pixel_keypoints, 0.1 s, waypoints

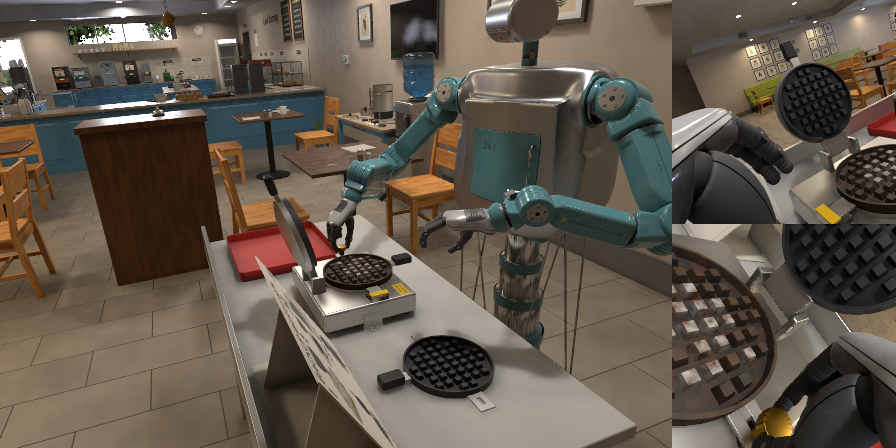R 16 66 1357, 6 93 37, -76 28 -59, 12, tips 16 27 124, 15 66 125, 6 44 68. L 236 46 1057, -38 64 67, 93 29 25, 56, tips 15 -11 125, 21 -82 126, 4 -83 125. Base. Camera 652, -6 -93 -35

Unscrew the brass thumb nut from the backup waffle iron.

R501476501504530500503535501t500515496i502486496m500500496 L631478500617536500586522499t500500500i500500500m500500500 B500500500
